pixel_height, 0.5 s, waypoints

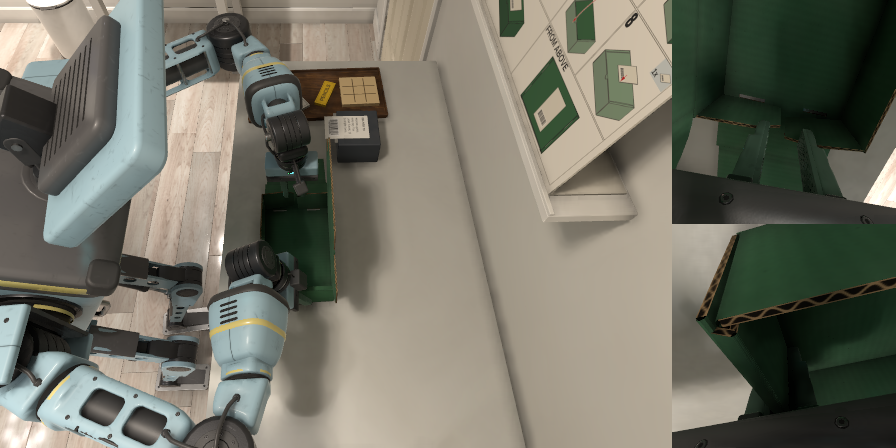R -40 871 299, 43 90 2, -5 1 100, 9. L -72 822 542, 0 100 0, -100 0 -6, 29. Base. Camera 898, 3 87 48, 100 -3 0

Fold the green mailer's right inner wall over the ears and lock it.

R306296029503499491491 L294193061500500501502 B500500500
